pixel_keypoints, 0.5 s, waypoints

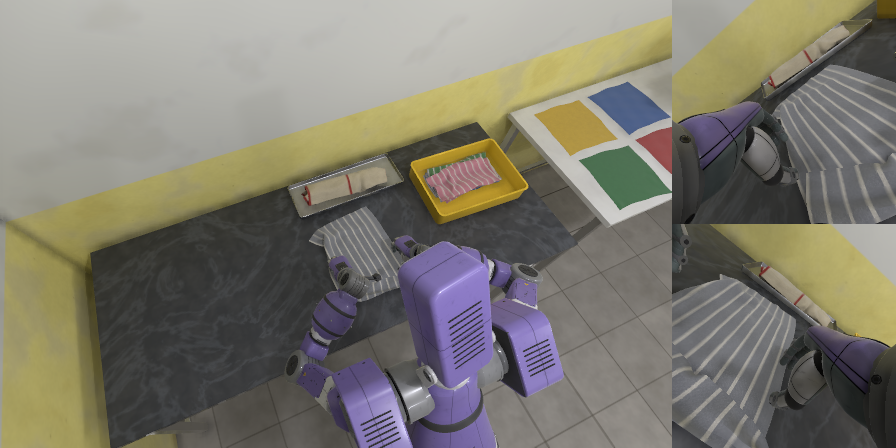R 237 120 1356, -1 48 88, -41 -80 43, 46, tips 15 16 124, 21 77 125, 4 78 125, -12 78 121. L 24 178 1295, -1 46 89, 40 81 -42, 46, tips 15 -16 124, 21 -77 125, 4 -78 125, -12 -78 122. Base. Camera 1308, 0 -49 -87

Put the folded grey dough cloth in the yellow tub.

R551494540551525539544508535t500500500i500501500m500500500r500500500 L500527522504561519495534522t500500500i500500500m500500500r500500500 B500500500
